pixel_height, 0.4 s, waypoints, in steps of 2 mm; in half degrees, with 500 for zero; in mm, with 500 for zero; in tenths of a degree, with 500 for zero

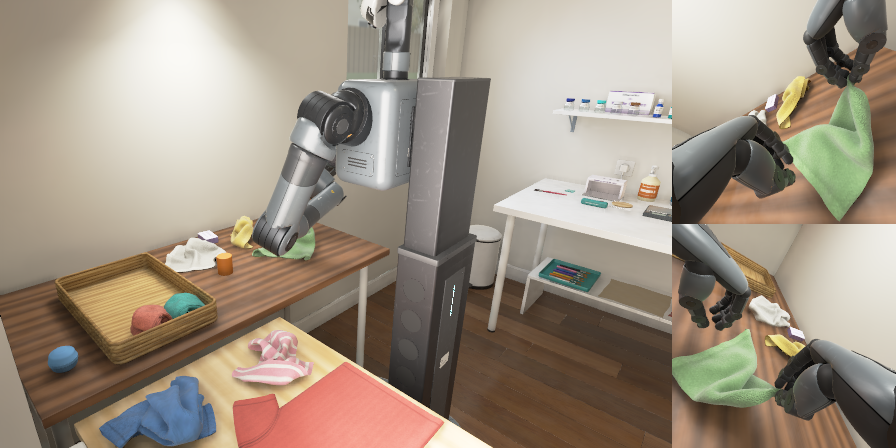R -113 505 1480, -2 100 -1, -99 -2 -13, 1, tips 16 41 122, 24 58 124, 6 60 124, -13 53 121. L -137 528 1316, -1 100 1, 91 1 -40, 7, tips 16 -35 123, 25 -59 124, 6 -59 125, -14 -59 121. Base. Camera 1378, 1 36 93, 100 -2 0

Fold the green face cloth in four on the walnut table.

R302207437500500500499t503511495i499492497m500495498r500500500 L298235413499484499513t500508500i501493500m500492500r500493500 B500500500
